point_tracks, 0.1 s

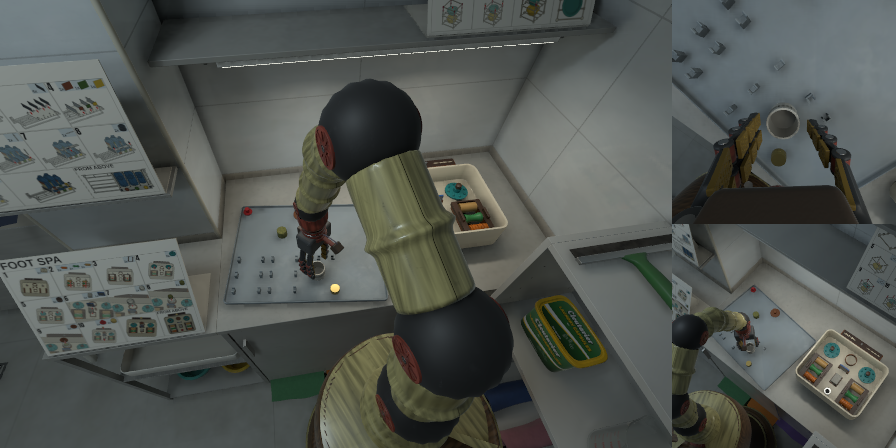R -59 119 963, -1 60 80, 59 -64 48, 65. Base. Camera 1738, 0 -59 -80
0: (313.7, 240.2, 0.866)
1: (306.7, 271.9, 0.942)
2: (324.1, 252.3, 0.983)
base: (0.000, 0.000, 0.000)

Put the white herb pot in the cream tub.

0: (313.6, 243.5, 0.878)
1: (306.7, 274.5, 0.954)
2: (323.9, 255.1, 0.995)
